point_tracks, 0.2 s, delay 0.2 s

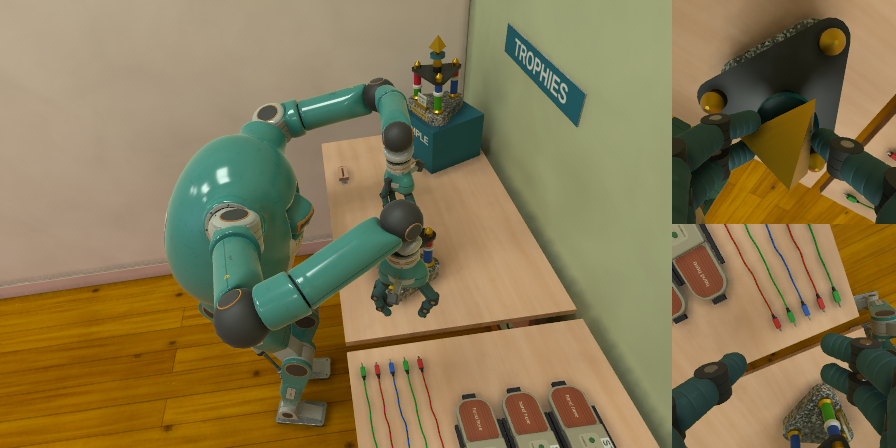R 137 167 920, 12 73 67, -95 -11 30, 50, tips 0 -34 146, 12 33 147, -12 33 147. L 169 -27 1224, 11 74 66, 57 49 -65, 35, tips 0 27 145, 12 -24 146, -12 -27 147. Base. Camera 1056, -11 -74 -66
0: (402.3, 266.6, 0.840)
1: (421.8, 310.1, 0.910)
2: (386.6, 304.4, 0.931)
3: (0.000, -0.034, 0.146)
4: (0.012, 0.033, 0.147)
5: (-0.012, 0.033, 0.147)
10: (398.1, 176.0, 1.144)
11: (406.3, 217.9, 1.206)
12: (392.4, 207.8, 1.242)
13: (0.000, 0.027, 0.145)
14: (0.012, -0.024, 0.146)
15: (-0.012, -0.027, 0.147)
base: (0.000, 0.000, 0.000)

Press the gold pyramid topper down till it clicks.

0: (402.2, 266.7, 0.840)
1: (421.7, 310.2, 0.910)
2: (386.6, 304.5, 0.931)
3: (0.000, -0.035, 0.146)
10: (398.1, 171.6, 1.136)
11: (411.0, 217.4, 1.185)
12: (387.9, 200.8, 1.245)
13: (0.000, 0.048, 0.145)
14: (0.012, -0.046, 0.147)
15: (-0.012, -0.047, 0.147)
